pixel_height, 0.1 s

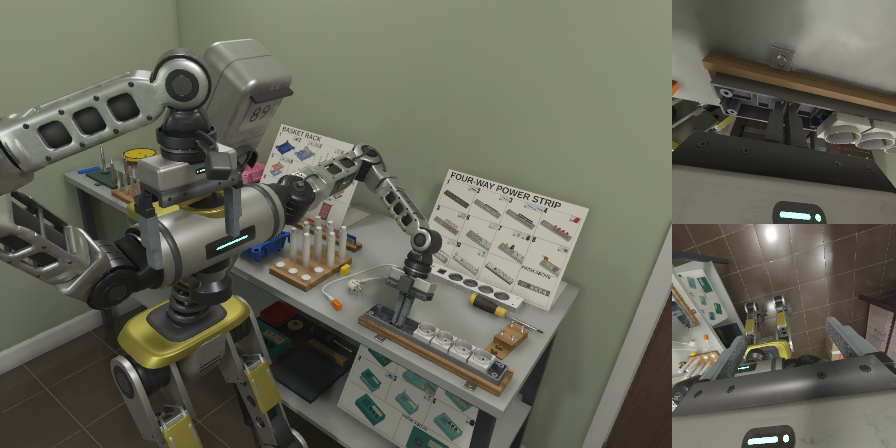R -167 322 569, 0 100 0, -64 0 -77, 110. L 198 757 992, -26 90 -34, 79 0 -62, 5. Base. Camera 793, 2 45 89, 100 -5 0

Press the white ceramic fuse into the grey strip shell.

R196241471 L398319035500500500515 B500500500
